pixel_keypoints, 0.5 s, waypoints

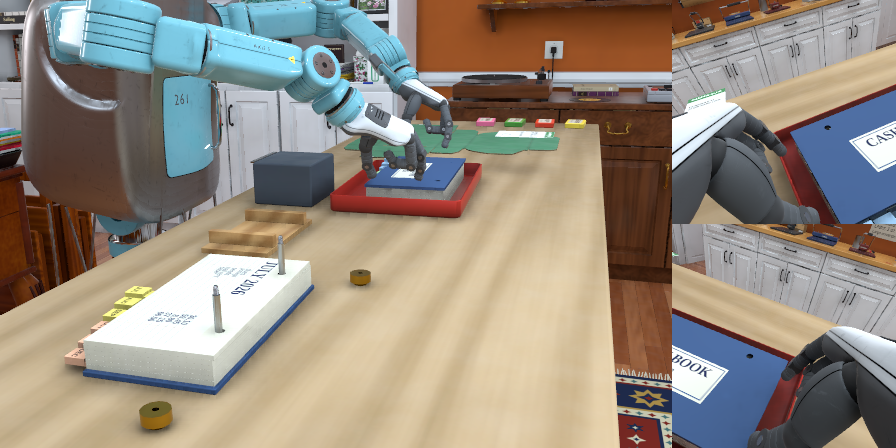R 97 -84 1169, 16 72 67, 95 6 -29, 42, tips 15 8 124, 15 85 125, 6 44 75. L 182 -167 1447, -11 98 -19, -96 -6 28, 42, tips 15 -8 124, 15 -86 125, 6 -44 74. Base. Camera 309, -2 -96 -27

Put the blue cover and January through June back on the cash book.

R550376513538462512577465511t500500500i500500500m500500500 L593329497574411497601412498t500501500i500499500m500500499 B500500500
